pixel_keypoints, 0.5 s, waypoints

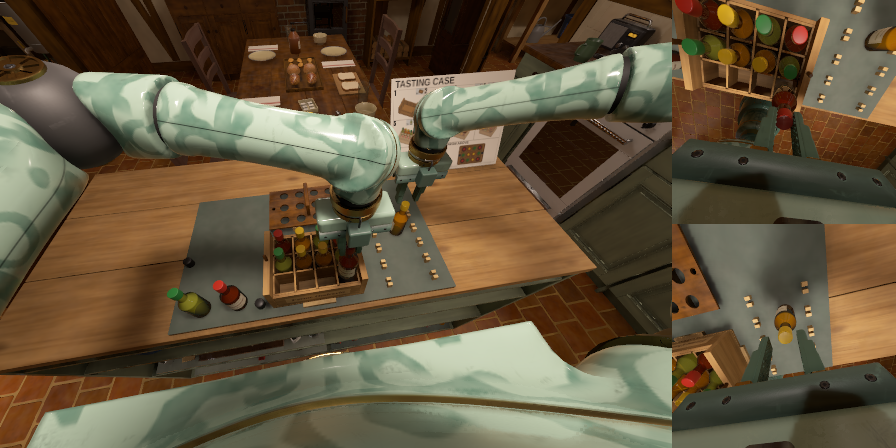R 177 -68 553, -1 58 82, 99 -13 10, 34. L 26 43 418, 0 58 82, 99 -13 10, 20. Base. Camera 573, 0 -58 -82

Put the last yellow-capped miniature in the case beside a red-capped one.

R583413549565469543571468537 L516496602517547577507549581 B500500500
